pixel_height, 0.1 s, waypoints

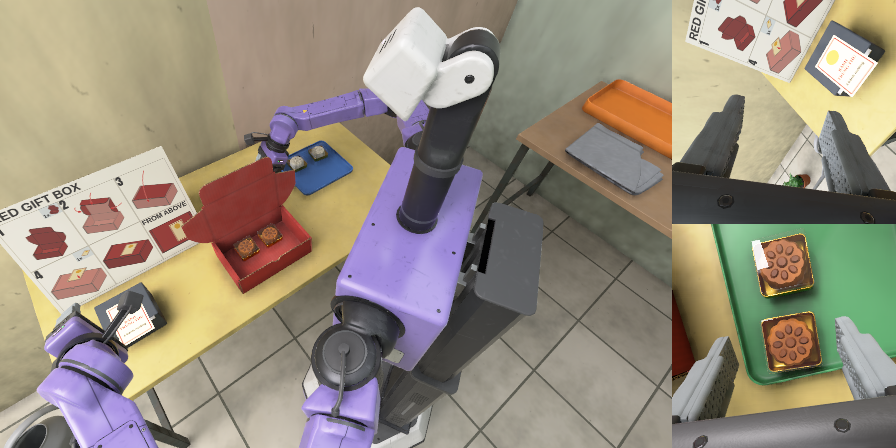R -200 851 812, -40 89 -23, -50 0 87, 78. L -386 600 226, -53 62 57, 57 76 -30, 61. Base. Camera 940, 3 80 60, 100 -4 0

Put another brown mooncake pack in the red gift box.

R262179082 L088324339500500499500 B500500500
